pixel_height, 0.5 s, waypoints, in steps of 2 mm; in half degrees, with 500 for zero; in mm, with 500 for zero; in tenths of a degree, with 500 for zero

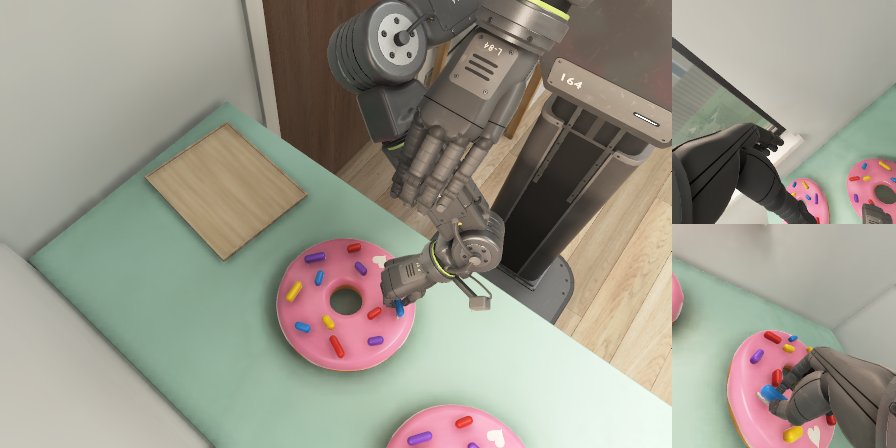R 109 798 299, 0 100 0, -99 0 -14, 3, tips 13 28 104, 13 48 105, 6 38 52, -8 36 48, -18 34 43. L 90 359 272, 0 100 0, 63 0 77, 81, tips 13 10 103, 18 -89 104, 3 -90 105, -11 -90 102, -24 -88 86. Base. Camera 1683, 1 87 49, 100 -1 0

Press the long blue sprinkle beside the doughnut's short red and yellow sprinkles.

R396308434500505500497t503513496i502489496m500500500r500499501l500501499 L434154662 B500500500
